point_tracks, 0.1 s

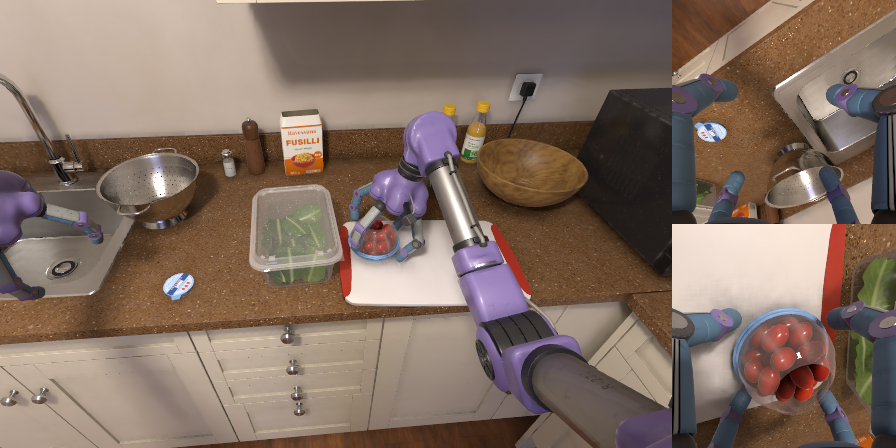R 100 25 859, -29 72 63, -66 -63 41, 131, tips 0 -75 178, 75 0 179, 0 75 179, -75 0 179. L -526 43 636, -11 49 86, -95 21 -24, 145, tips 0 75 179, 80 1 179, 0 -90 179, -80 0 179. Camera 625, 0 -76 -65
0: (397.1, 194.7, 0.784)
1: (400.1, 254.5, 0.828)
2: (355.3, 214.0, 0.890)
3: (0.000, -0.075, 0.178)
4: (0.075, 0.000, 0.179)
5: (0.000, 0.075, 0.179)
6: (-0.075, 0.000, 0.179)
10: (-11.8, 212.3, 0.533)
11: (-18.3, 258.2, 0.616)
12: (89.1, 237.1, 0.656)
13: (0.000, 0.075, 0.179)
14: (0.080, 0.001, 0.179)
15: (0.000, -0.090, 0.179)
16: (-0.080, 0.000, 0.179)

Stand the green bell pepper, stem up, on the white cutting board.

0: (398.3, 190.2, 0.772)
1: (400.6, 250.3, 0.820)
2: (355.6, 209.0, 0.879)
10: (-11.8, 212.3, 0.533)
11: (-18.2, 258.1, 0.616)
12: (89.0, 237.1, 0.656)
14: (0.080, 0.000, 0.179)
16: (-0.081, 0.000, 0.179)
